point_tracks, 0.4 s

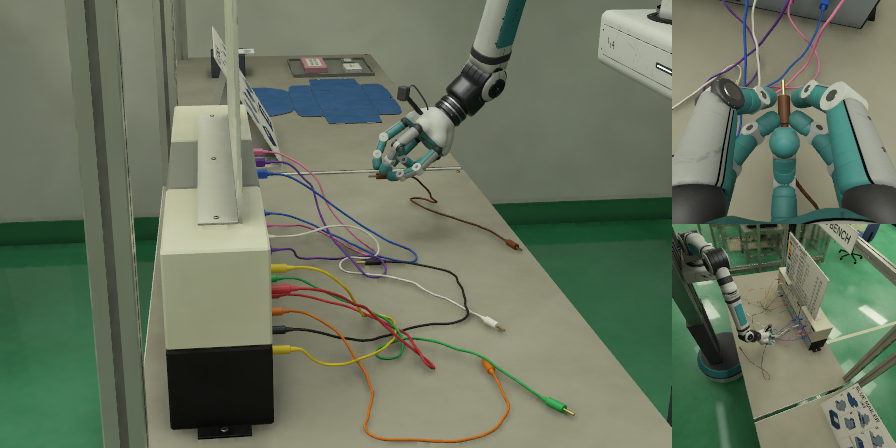R 100 -97 1917, -71 71 -3, 28 31 91, 23, tips 0 -25 147, 23 -7 147, 9 8 144, 13 -17 93, -10 -5 144. Base. Camera 716, 0 -94 -35
0: (433.2, 126.6, 1.920)
1: (385.6, 167.5, 1.897)
2: (391.0, 175.7, 1.936)
3: (0.000, -0.025, 0.147)
4: (0.023, -0.007, 0.147)
5: (0.009, 0.008, 0.144)
6: (0.013, -0.017, 0.093)
7: (-0.010, -0.005, 0.144)
base: (0.000, 0.000, 0.000)

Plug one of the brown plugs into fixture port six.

0: (433.2, 126.8, 1.919)
1: (386.5, 169.1, 1.903)
2: (390.0, 174.4, 1.928)
5: (0.000, 0.002, 0.139)
6: (0.013, -0.017, 0.094)
7: (0.001, 0.001, 0.136)
base: (-0.001, 0.079, -0.004)
